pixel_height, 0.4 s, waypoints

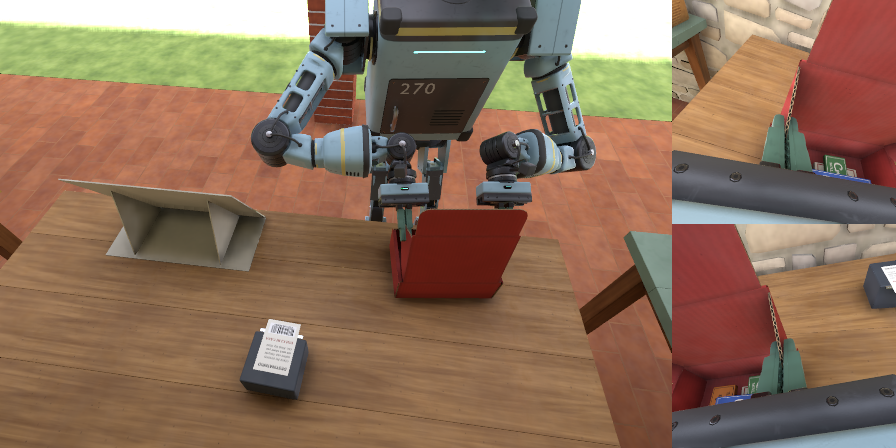R 159 681 496, 4 47 -88, -100 0 -4, 2. L 392 680 499, -1 47 -88, -100 -1 1, 2. Base. Camera 867, 0 79 62, 100 0 0

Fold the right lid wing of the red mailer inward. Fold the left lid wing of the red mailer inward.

R405233170481514496498 L498232171481485503498 B500500500
